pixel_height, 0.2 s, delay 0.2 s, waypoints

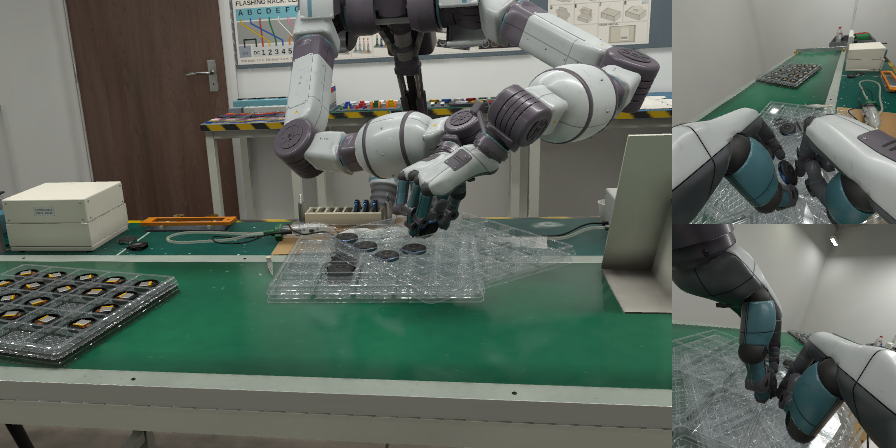R 138 378 1266, -17 89 -41, -83 -36 -43, 0, tips 30 54 100, 26 60 154, 8 54 93. L 153 359 1233, -19 92 35, 87 -1 49, 28, tips 21 -25 153, 22 -92 155, 8 -54 93. Base. Camera 441, -2 27 96, 100 6 0

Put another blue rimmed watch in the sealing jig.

R419229063501500500500t500500500i500500500m500500500 L429223083500500500493t500496500i500506500m501500500 B501500500
